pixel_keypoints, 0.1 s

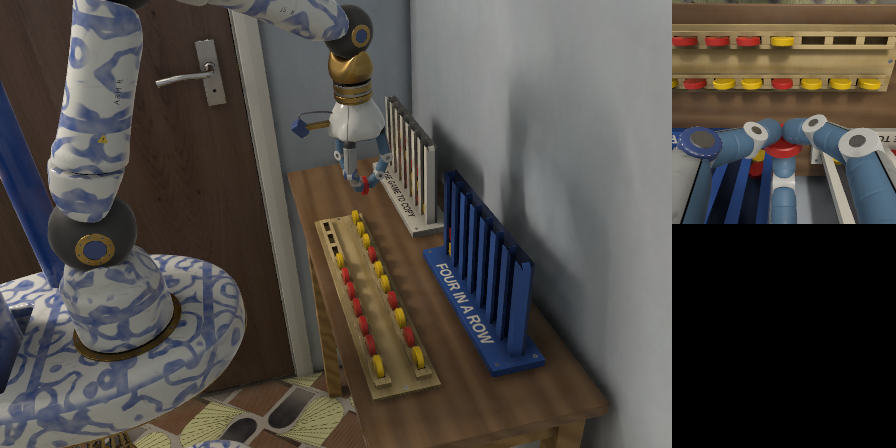R 42 -71 997, 10 83 55, 31 -55 77, 7, tips 0 -11 145, 8 3 144, -13 8 146. Base. Camera 1425, -9 -83 -54

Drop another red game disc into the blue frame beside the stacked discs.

R545310461547420466551411461t500503499i495503499m508494496 B500500500
